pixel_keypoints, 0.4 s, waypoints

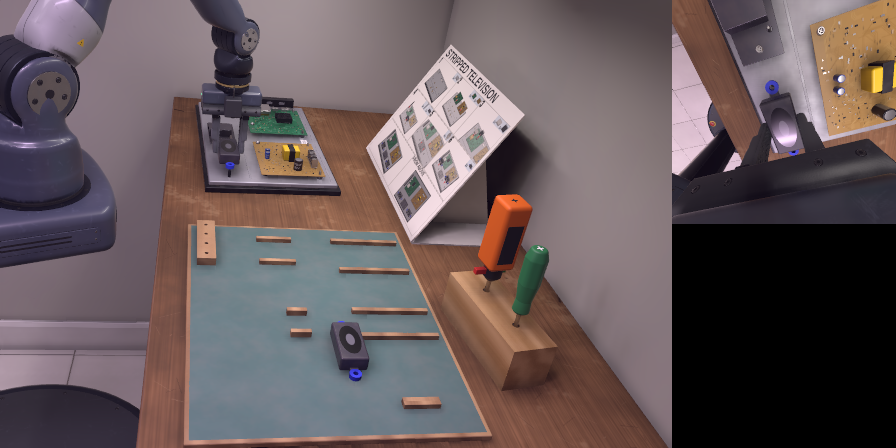R -214 -155 1394, -13 87 48, 97 1 25, 39. Base. Camera 635, 14 -86 -48

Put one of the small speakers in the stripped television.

R396301502387386505397386498
